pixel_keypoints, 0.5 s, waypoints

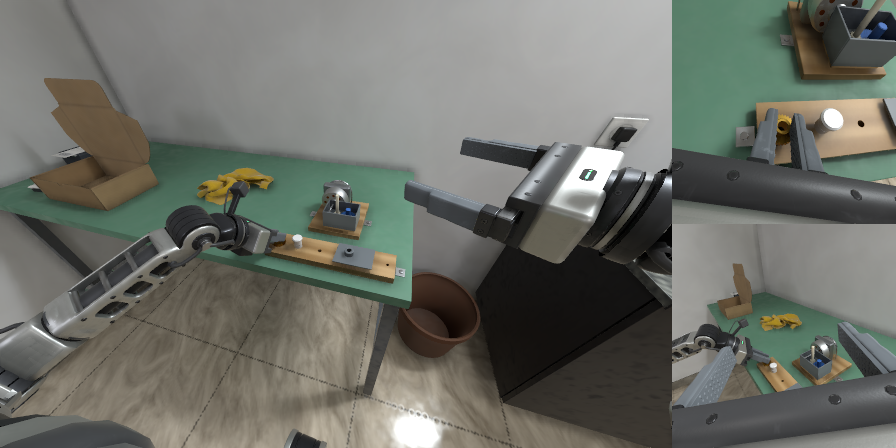R 127 -64 254, -66 -41 63, 73 -53 43, 110. L -145 27 551, 40 9 91, 85 33 -41, 15. Camera 411, 0 -78 -62

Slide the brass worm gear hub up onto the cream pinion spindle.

R756472499 L421455448461472463455468453
